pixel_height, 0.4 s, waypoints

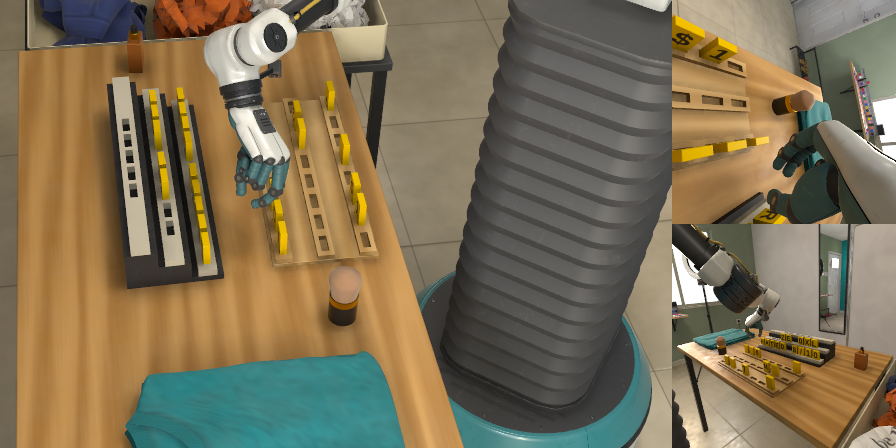R -58 1214 1260, -28 90 -34, 78 1 -62, 20, tips 15 29 124, 24 65 125, 7 64 125, -10 40 65, -22 39 59. Base. Camera 1322, 4 71 70, 100 -6 0

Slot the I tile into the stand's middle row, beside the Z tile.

R279208096500415499499t500501500r500500500l500500500
